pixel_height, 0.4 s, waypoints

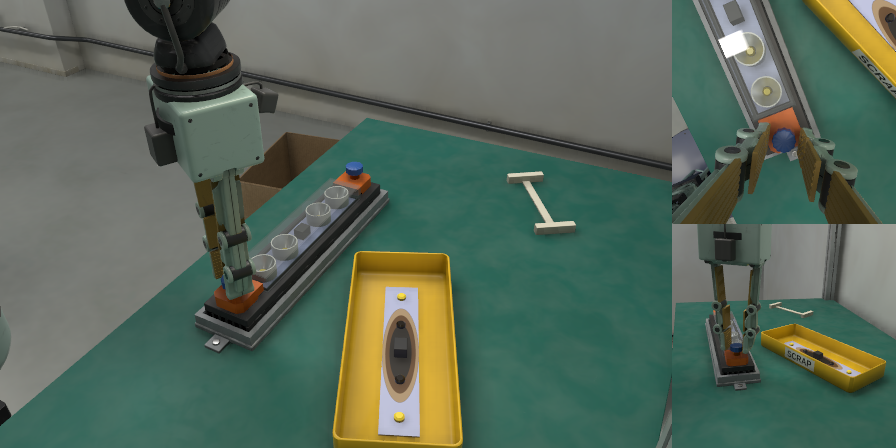R -151 486 608, 0 100 0, 50 0 -87, 35. Camera 578, -2 57 82, 100 4 0

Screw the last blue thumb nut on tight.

R229267091500425500500
